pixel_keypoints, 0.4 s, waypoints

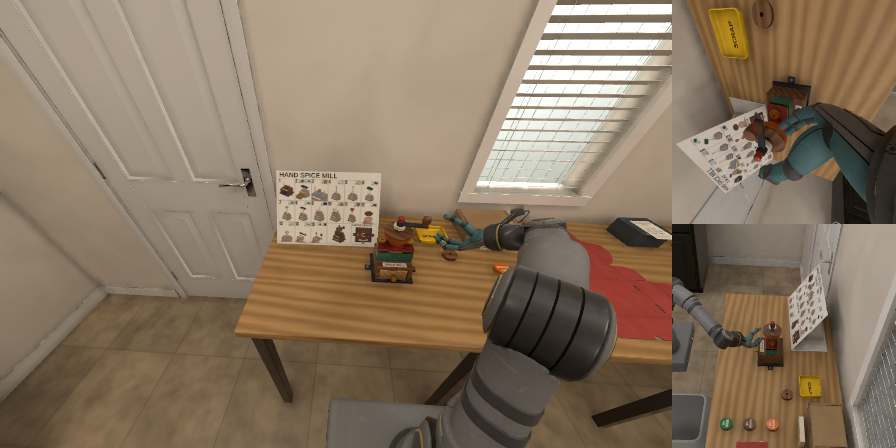R 301 11 630, -67 -49 56, -4 78 63, 57, tips 12 4 104, 20 74 105, 5 74 105. Base. Camera 662, 0 -78 -63

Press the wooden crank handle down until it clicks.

R665545406620491416610521414t500500500i500500500m500500500 B500500500
